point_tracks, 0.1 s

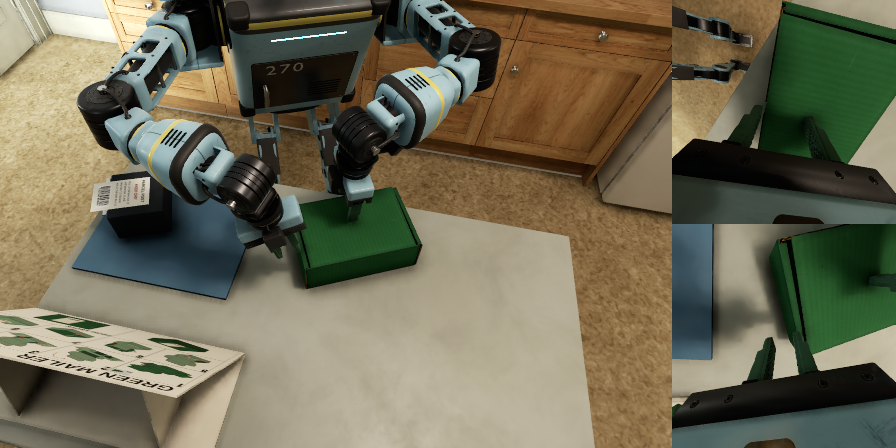R -94 46 865, 21 52 83, 94 -33 -3, 26. L 26 -45 932, -6 50 86, 25 85 -47, 60. Base. Camera 1714, 3 -59 -81
0: (265.0, 213.7, 0.765)
1: (274.6, 251.2, 0.866)
2: (297.3, 243.2, 0.864)
10: (353.1, 165.5, 0.829)
11: (352.6, 217.3, 0.914)
12: (342.4, 185.4, 0.951)
base: (0.000, 0.000, 0.000)

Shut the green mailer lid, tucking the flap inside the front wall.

0: (236.8, 196.6, 0.731)
1: (253.9, 236.8, 0.832)
2: (276.9, 227.6, 0.829)
10: (353.7, 172.7, 0.834)
11: (352.0, 220.7, 0.925)
12: (342.1, 187.6, 0.957)
